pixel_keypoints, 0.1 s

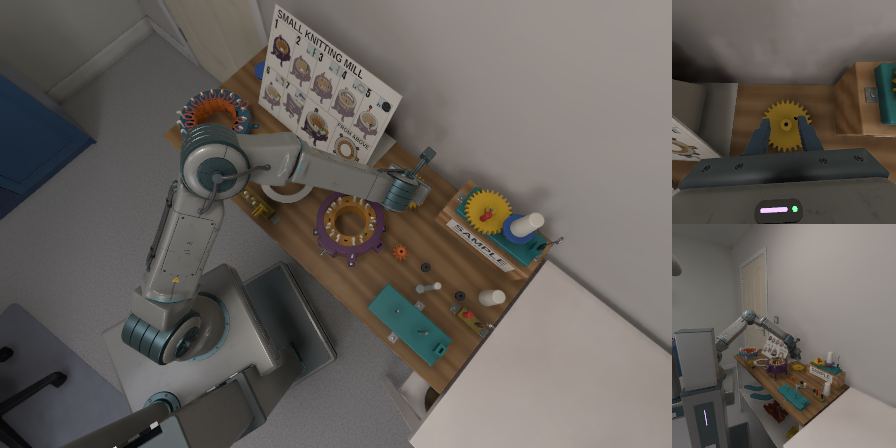R 201 -118 885, 35 -23 91, 81 57 -17, 39. Base. Camera 937, -2 -27 -96

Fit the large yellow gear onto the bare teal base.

R567441505 B500500500
